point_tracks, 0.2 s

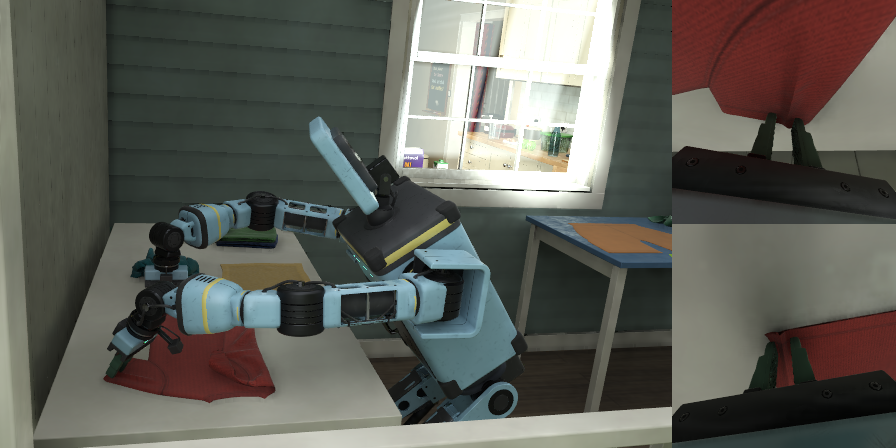R -466 235 1718, -7 97 25, 97 1 25, 18. L -485 319 1382, -54 76 35, -29 22 -93, 21. Base. Camera 1514, 8 -96 -26
0: (165.5, 267.1, 1.688)
1: (158.1, 308.7, 1.713)
2: (172.4, 308.3, 1.722)
10: (139.0, 329.1, 1.340)
11: (109.7, 371.5, 1.363)
12: (121.3, 363.3, 1.401)
base: (0.000, 0.000, 0.000)

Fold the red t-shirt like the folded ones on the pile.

0: (166.3, 268.1, 1.689)
1: (159.6, 309.6, 1.715)
2: (172.5, 309.3, 1.723)
10: (139.0, 330.5, 1.341)
11: (110.5, 372.2, 1.366)
12: (120.5, 365.2, 1.399)
